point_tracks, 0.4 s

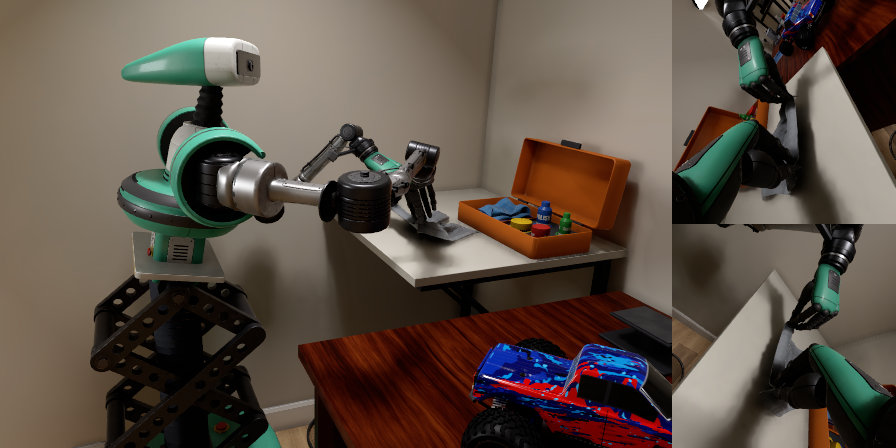R 213 -17 1431, 27 88 39, -19 -35 92, 0, tips 14 40 126, 21 53 126, 3 49 126, -12 47 122, -28 49 109. L 156 -66 1573, 29 87 39, -62 -14 77, 0, tips 15 -38 125, 21 -52 126, 4 -49 127, -13 -47 121, -27 -49 109. Base. Camera 498, 1 -95 -31
0: (408.1, 173.4, 1.385)
1: (419.8, 217.8, 1.422)
2: (417.3, 215.1, 1.441)
3: (0.014, 0.040, 0.126)
4: (0.021, 0.053, 0.126)
5: (0.003, 0.049, 0.126)
6: (-0.012, 0.047, 0.122)
7: (-0.028, 0.049, 0.109)
10: (379.3, 160.3, 1.526)
11: (388.1, 199.1, 1.581)
12: (393.1, 199.9, 1.565)
13: (0.015, -0.038, 0.125)
14: (0.021, -0.052, 0.126)
15: (0.004, -0.049, 0.127)
16: (-0.013, -0.047, 0.121)
17: (-0.027, -0.049, 0.109)
base: (0.000, 0.000, 0.000)

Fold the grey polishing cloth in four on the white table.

0: (406.9, 151.7, 1.365)
1: (421.7, 195.8, 1.406)
2: (420.5, 192.6, 1.424)
3: (0.016, 0.054, 0.121)
4: (0.020, 0.045, 0.123)
5: (0.004, 0.045, 0.124)
10: (379.2, 140.5, 1.508)
11: (390.4, 179.6, 1.564)
12: (396.1, 179.4, 1.550)
13: (0.016, -0.052, 0.121)
14: (0.020, -0.044, 0.123)
15: (0.004, -0.043, 0.124)
16: (-0.013, -0.048, 0.121)
17: (-0.028, -0.048, 0.109)
